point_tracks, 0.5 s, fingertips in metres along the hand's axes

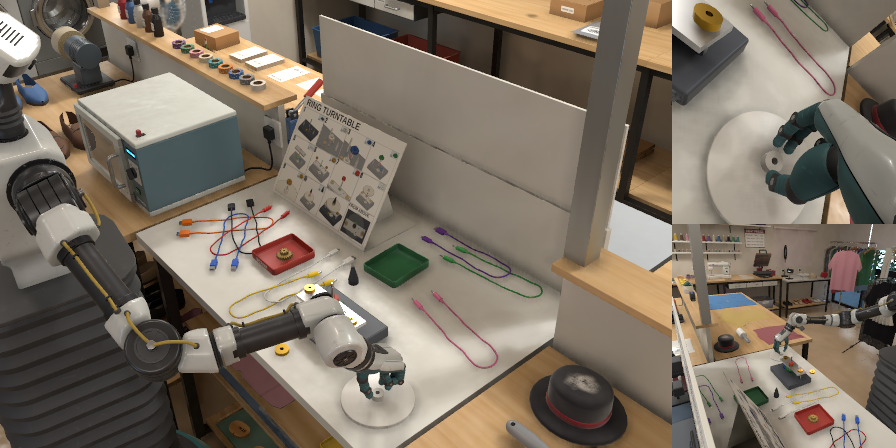R 82 324 1426, 5 84 55, 76 -39 53, 27, tips 15 26 124, 24 68 126, 6 68 126, -10 41 66, -21 39 59. Camera 1955, -5 -83 -55
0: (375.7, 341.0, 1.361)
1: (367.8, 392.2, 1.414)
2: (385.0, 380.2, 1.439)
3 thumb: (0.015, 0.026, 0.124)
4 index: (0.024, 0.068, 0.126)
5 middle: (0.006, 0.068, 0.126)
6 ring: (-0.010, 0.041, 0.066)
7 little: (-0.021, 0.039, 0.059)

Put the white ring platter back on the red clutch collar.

0: (375.8, 345.5, 1.368)
1: (372.0, 393.5, 1.427)
2: (381.3, 386.9, 1.440)
3 thumb: (0.015, 0.032, 0.124)
4 index: (0.024, 0.060, 0.126)
5 middle: (0.006, 0.061, 0.126)
6 ring: (-0.010, 0.040, 0.066)
7 little: (-0.021, 0.040, 0.059)
